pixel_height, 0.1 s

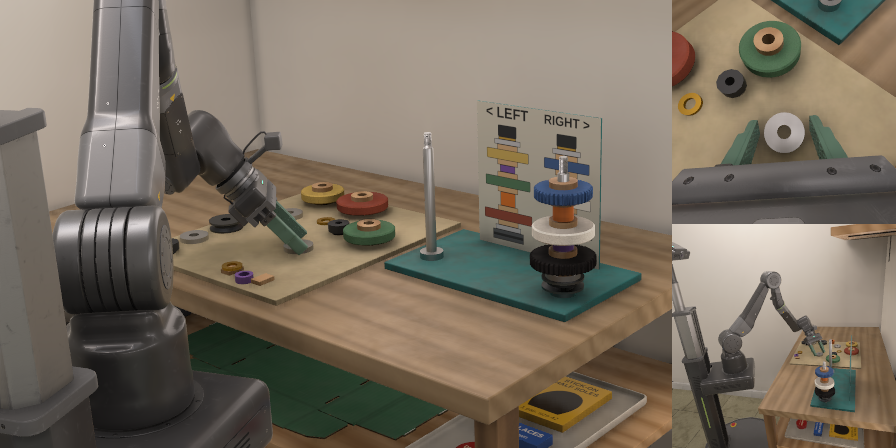R -96 590 1688, 64 77 3, 4 0 -100, 59. Base. Camera 617, -2 32 95, 100 6 0

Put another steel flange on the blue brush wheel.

R297238026500500500479 B500500500
